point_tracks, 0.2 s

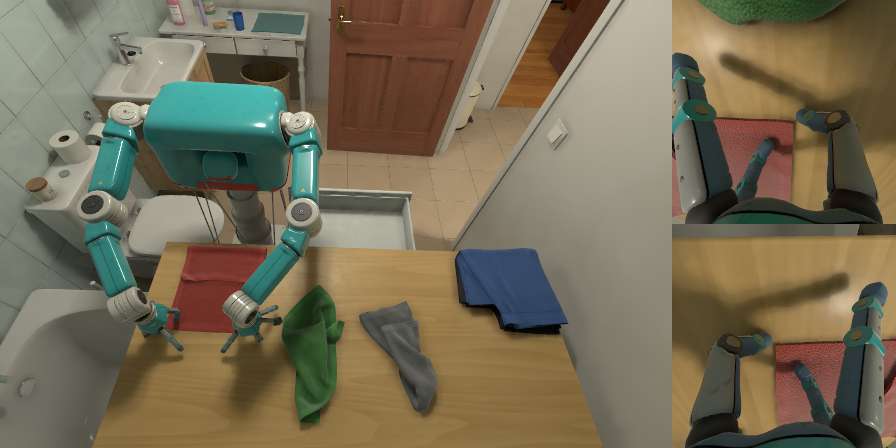R -521 312 1002, 1 51 86, 74 -59 34, 40, tips 0 -27 123, 92 0 112, 0 27 123, -96 0 108. L -263 324 1006, -10 52 85, 68 66 -32, 40, tips 0 27 123, 96 0 108, 0 -27 123, -96 0 109. Base. Camera 1881, 4 -57 -82
0: (146.1, 313.6, 0.899)
1: (157.0, 331.0, 0.992)
2: (174.7, 317.6, 1.013)
3: (0.000, -0.027, 0.123)
4: (0.092, 0.000, 0.112)
5: (0.000, 0.027, 0.123)
6: (-0.096, 0.000, 0.108)
10: (245.0, 317.4, 0.904)
11: (256.1, 335.3, 0.997)
12: (244.4, 320.5, 1.016)
13: (0.000, 0.027, 0.123)
14: (0.096, 0.000, 0.108)
15: (0.000, -0.027, 0.123)
16: (-0.096, 0.000, 0.109)
base: (0.000, 0.000, 0.000)

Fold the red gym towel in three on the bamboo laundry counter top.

0: (146.3, 313.7, 0.901)
1: (157.2, 331.2, 0.994)
2: (174.9, 317.7, 1.014)
4: (0.096, 0.000, 0.109)
10: (245.1, 317.5, 0.905)
11: (256.1, 335.3, 0.997)
12: (244.4, 320.5, 1.016)
14: (0.097, 0.000, 0.109)
16: (-0.097, 0.000, 0.108)
